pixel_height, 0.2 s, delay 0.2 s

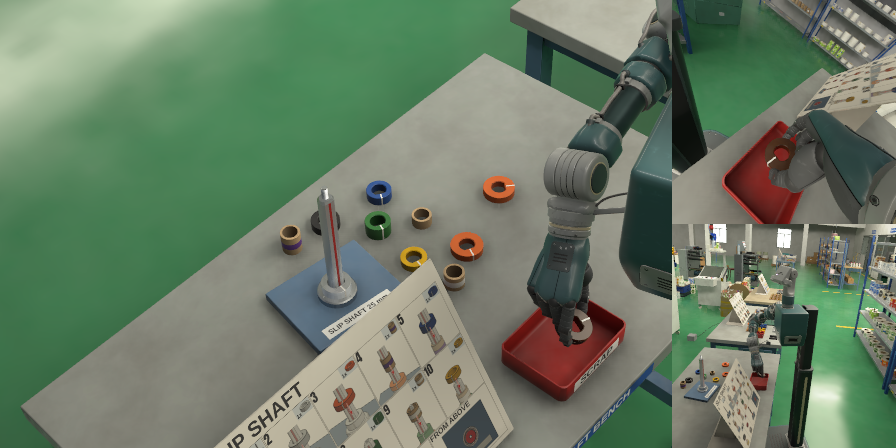R 240 1317 1004, 16 98 -9, -47 -1 -88, 31, tips 14 16 124, 15 78 125, 7 45 63, -10 43 56, -22 42 51. Base. Camera 1396, -6 73 68, 100 8 0

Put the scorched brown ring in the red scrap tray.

R569343025500500500486t500505500i501495500m500500500r500500500l500500500 B500500500
